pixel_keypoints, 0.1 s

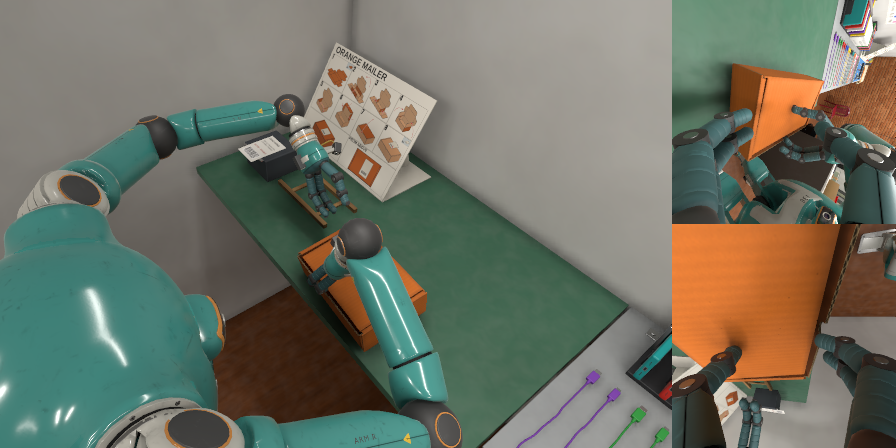R 4 103 959, -15 33 93, -83 48 -30, 86, tips 0 -57 146, 12 41 144, -12 52 147. L -1 -44 1019, 45 89 -1, 41 -22 -88, 69, tips 0 43 145, 12 -43 146, -12 -42 147. Base. Camera 840, 2 -71 -70

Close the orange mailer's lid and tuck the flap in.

R508560515523559517472607507t500494499i500551489m500500500 L475398501507461504492475498t500500500m500500500 B500500500
